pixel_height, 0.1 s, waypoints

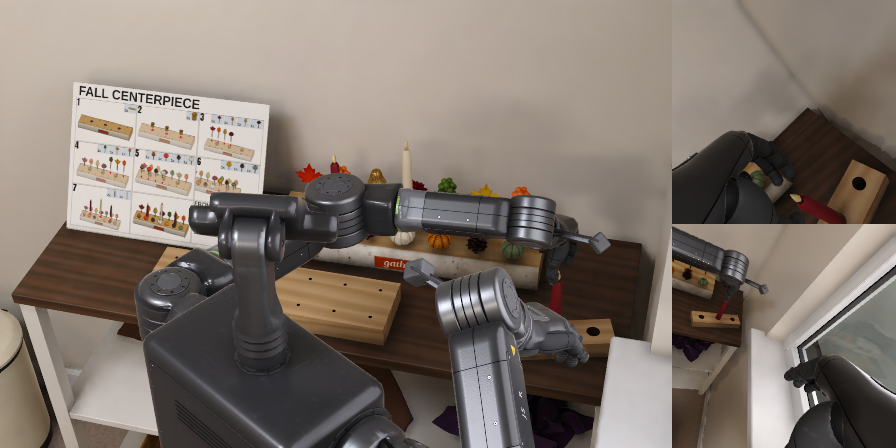R 163 987 907, 0 100 0, 72 0 69, 96, tips 15 -12 123, 21 106 124, 4 106 125, -13 107 122, -28 104 102. L 298 1256 1391, 4 100 8, -46 9 -89, 35, tips 15 -22 124, 24 -72 125, 6 -72 125, -10 -40 66, -21 -39 59. Base. Camera 1446, -4 63 77, 100 6 0

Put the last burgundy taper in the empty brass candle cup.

R521374459500500500500t500500500i500500500r500500500 L557281158500499500486t500493500i500509500m500509500r500500500l500500500 B500500500
